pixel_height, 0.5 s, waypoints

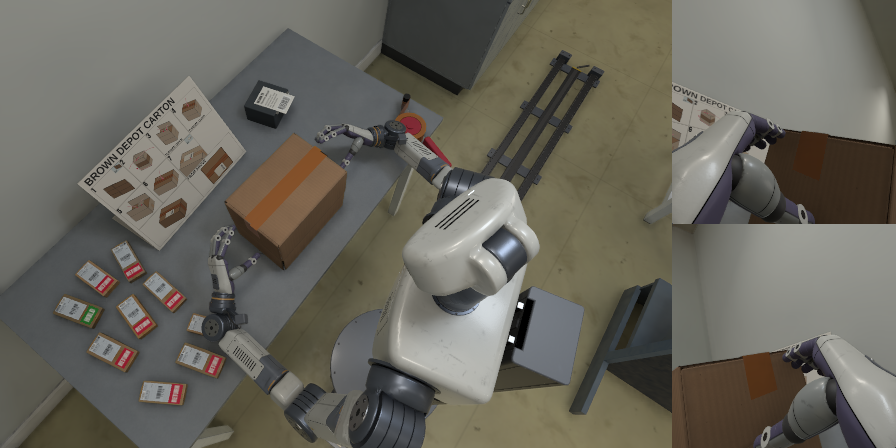R 21 1075 691, -69 18 -70, -59 -69 41, 92, tips 15 -6 125, 21 100 126, 4 100 125, -12 101 122, -28 100 105. L -214 1073 404, 51 14 85, 56 70 -45, 92, tips 15 7 124, 21 -101 126, 4 -100 125, -13 -101 122, -28 -101 104. Base. Camera 1227, 3 92 40, 100 -3 0

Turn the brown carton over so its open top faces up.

R327153151493502503499t500500500i500499500m500500500r500500500l500500500 L244242150501498496499t500500500i500501500m500500500r500500500l500499499 B500500500
